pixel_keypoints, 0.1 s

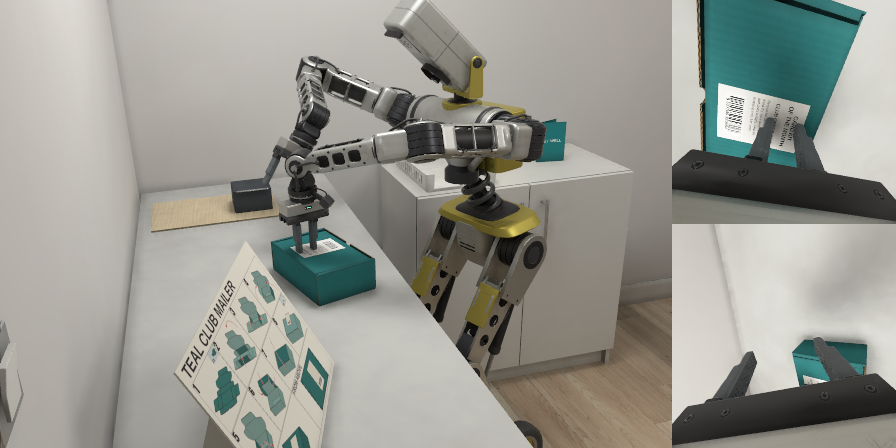R -147 -96 1751, -45 89 3, 72 35 59, 80. L -73 54 1628, 4 93 36, -86 22 -47, 28. Base. Camera 1534, -5 -93 -37

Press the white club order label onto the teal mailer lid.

R464383500429434500458454500 L466450494454527488486514500 B500500500
